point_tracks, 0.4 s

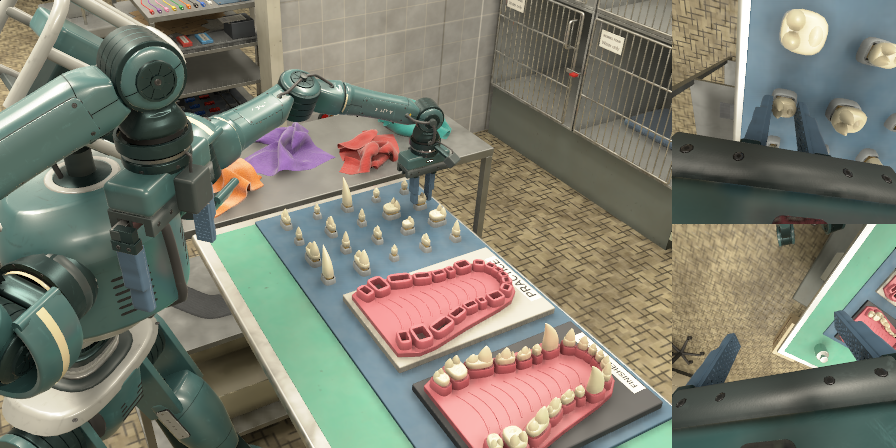R -163 39 711, 1 82 57, 35 -53 77, 110. L 199 -65 1630, 0 82 57, -90 25 -36, 27. Base. Camera 910, -1 -82 -57
0: (157.0, 158.3, 0.644)
1: (139.5, 300.7, 0.661)
2: (206.7, 227.0, 0.761)
10: (423.4, 149.9, 1.562)
11: (411.4, 197.6, 1.621)
12: (428.4, 192.9, 1.638)
base: (0.000, 0.000, 0.000)

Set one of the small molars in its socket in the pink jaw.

0: (157.0, 158.2, 0.644)
1: (139.4, 300.6, 0.661)
2: (206.6, 227.0, 0.762)
10: (423.5, 147.9, 1.559)
11: (416.4, 194.4, 1.623)
12: (423.7, 192.3, 1.630)
